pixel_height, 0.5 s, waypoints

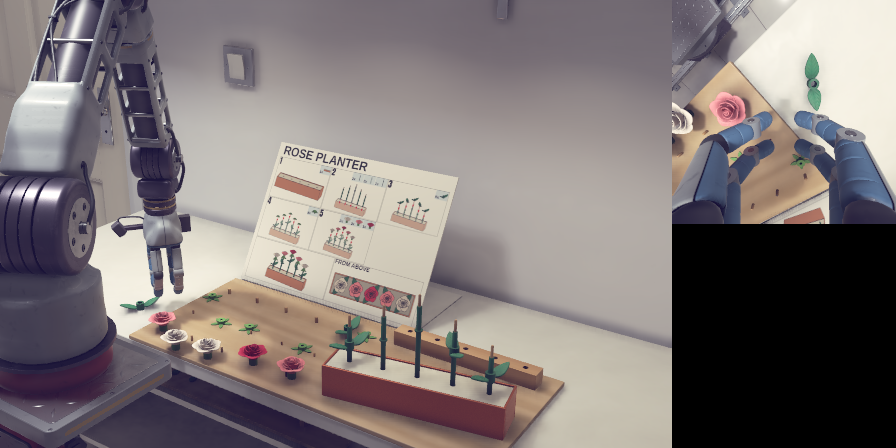R -326 734 1546, 0 100 0, -30 0 95, 24, tips 19 -20 147, 18 20 147, -18 20 146, -18 -20 146. Base. Camera 802, 0 37 93, 100 0 0

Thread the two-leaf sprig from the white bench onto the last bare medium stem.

R146285046500482500499t500500500i500500500m500500500r500500500 B500500500
